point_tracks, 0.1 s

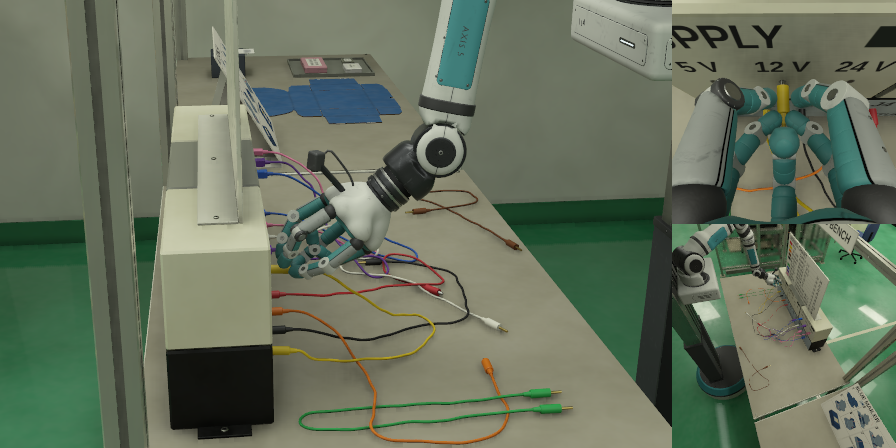R -55 57 1403, -76 63 14, 44 36 82, 20, tips 0 -24 146, 23 -8 147, 6 6 145, 13 -17 93, -8 -4 145. Base. Camera 716, 0 -94 -35
0: (362.0, 209.3, 1.387)
1: (288.1, 259.8, 1.386)
2: (302.0, 269.3, 1.419)
3: (0.000, -0.024, 0.146)
4: (0.023, -0.008, 0.147)
5: (0.006, 0.006, 0.145)
6: (0.013, -0.017, 0.093)
7: (-0.008, -0.004, 0.145)
base: (0.000, 0.000, 0.000)

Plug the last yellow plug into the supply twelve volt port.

0: (361.1, 208.5, 1.386)
1: (287.9, 259.4, 1.387)
2: (300.3, 267.9, 1.417)
3: (0.000, -0.025, 0.146)
5: (-0.002, -0.002, 0.138)
6: (0.013, -0.017, 0.094)
7: (0.002, 0.000, 0.138)
